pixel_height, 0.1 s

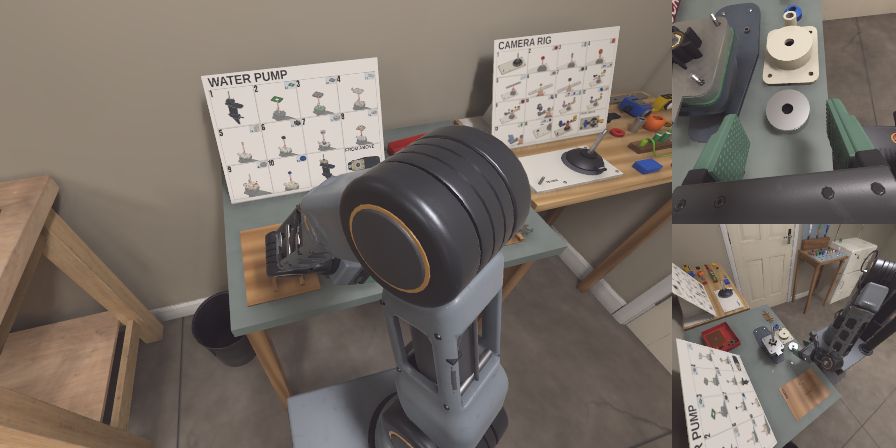R 71 520 373, 80 50 34, 39 -1 -92, 72. Base. Head -14 49. Camera 590, 0 75 66, 100 0 0

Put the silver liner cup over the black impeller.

R376257058500500500500
